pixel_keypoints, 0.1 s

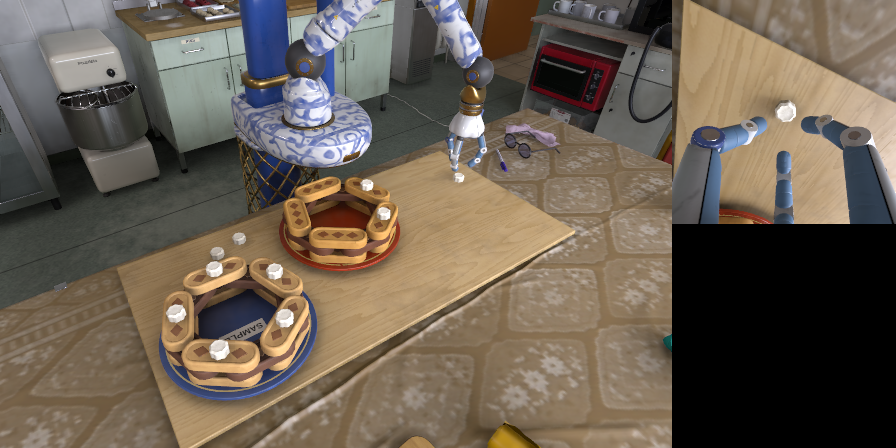R 349 -176 1234, 0 79 61, 44 55 -71, 45, tips 0 -30 147, 26 15 147, -27 15 147. Base. Camera 706, -1 -78 -62

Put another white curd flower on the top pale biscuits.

R632352510618404507630418512t500500500i500500500m500500500 B500500500
